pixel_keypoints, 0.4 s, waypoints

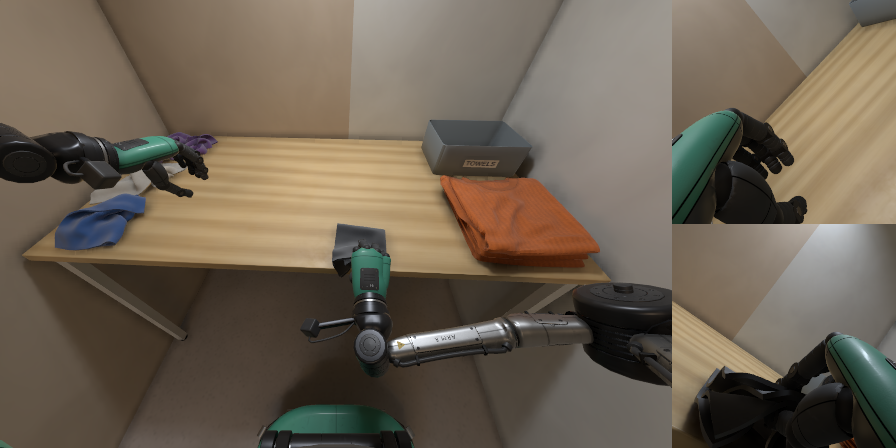R 55 75 527, 5 -10 99, 4 -99 -10, 6, tips 16 33 125, 21 54 127, 9 55 126, -12 49 121, -28 49 110. L -294 -86 464, 14 42 90, -40 85 -34, 31, tips 15 -24 124, 21 -69 125, 4 -69 125, -13 -70 122, -28 -72 109. Base. Head 0 39. Camera 499, 0 -69 -72

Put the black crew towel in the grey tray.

R529511453524523459523511468t506548473i497471485m496487493r501497498l501501500 L305371500350454497366421502t500500500i500500500m500500500r500500500
